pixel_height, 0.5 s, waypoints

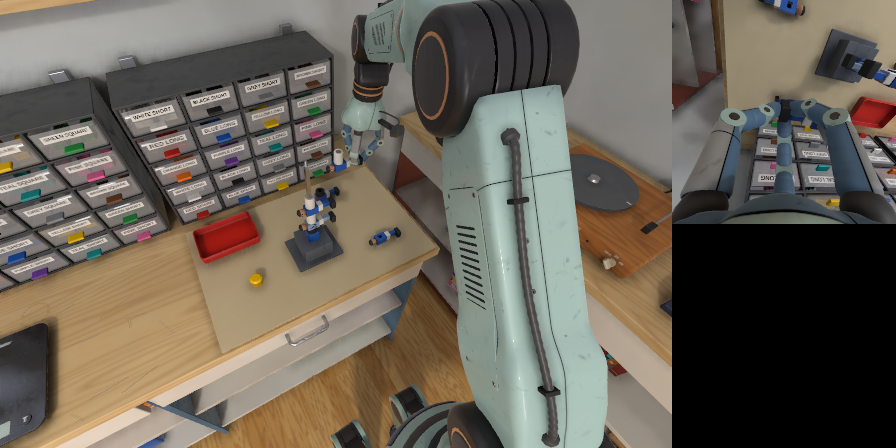R 52 490 589, -7 100 -4, -98 -8 -20, 10, tips 0 -12 146, 13 7 146, -11 7 145. Base. Head -28 52. Camera 693, 0 78 62, 100 0 0

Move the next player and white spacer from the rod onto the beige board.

R362179095500500502490t500514493i483487488m516491490 B500501500
